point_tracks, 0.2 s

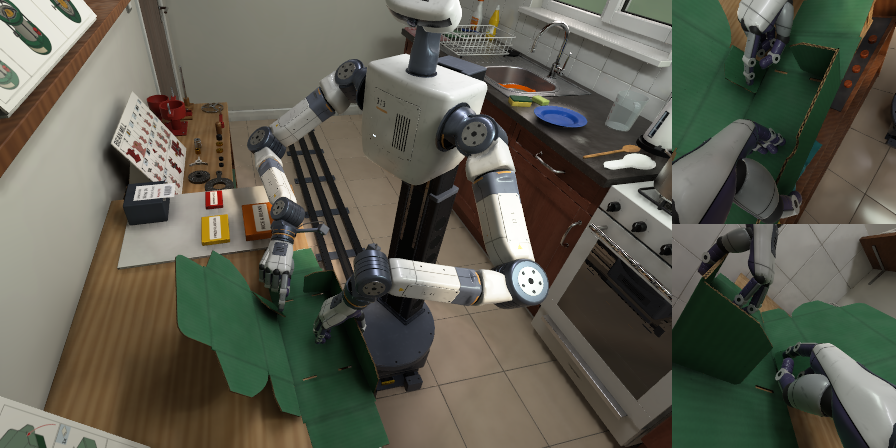R -145 184 1005, -15 96 24, -1 24 -97, 0, tips 33 78 95, 29 111 121, 5 40 64, -10 37 58, -22 37 54. L 25 248 913, 26 79 56, 94 -7 -33, 64, tips 13 -16 123, 21 -98 127, 3 -93 125, -12 -100 122, -28 -103 103. Base. Camera 1654, 5 -77 -64
0: (283.7, 250.8, 0.977)
1: (278.8, 293.5, 1.015)
2: (277.6, 296.8, 0.996)
3: (0.033, 0.078, 0.095)
4: (0.029, 0.111, 0.121)
5: (0.005, 0.040, 0.064)
6: (-0.010, 0.037, 0.058)
7: (-0.022, 0.037, 0.054)
10: (332.1, 294.2, 0.846)
11: (363.3, 330.1, 0.899)
12: (328.8, 329.5, 0.927)
13: (0.013, -0.016, 0.123)
14: (0.021, -0.098, 0.127)
15: (0.003, -0.093, 0.125)
16: (-0.012, -0.100, 0.122)
17: (-0.028, -0.103, 0.103)
base: (0.000, 0.000, 0.000)

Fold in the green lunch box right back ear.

0: (283.1, 250.9, 0.978)
1: (278.4, 293.6, 1.017)
2: (277.2, 296.8, 0.997)
3: (0.033, 0.079, 0.095)
4: (0.029, 0.110, 0.122)
6: (-0.010, 0.038, 0.058)
7: (-0.022, 0.038, 0.054)
10: (330.7, 296.9, 0.851)
11: (363.6, 332.1, 0.902)
12: (328.3, 332.1, 0.932)
13: (0.013, -0.017, 0.123)
14: (0.019, -0.105, 0.125)
16: (-0.013, -0.101, 0.122)
17: (-0.028, -0.104, 0.102)
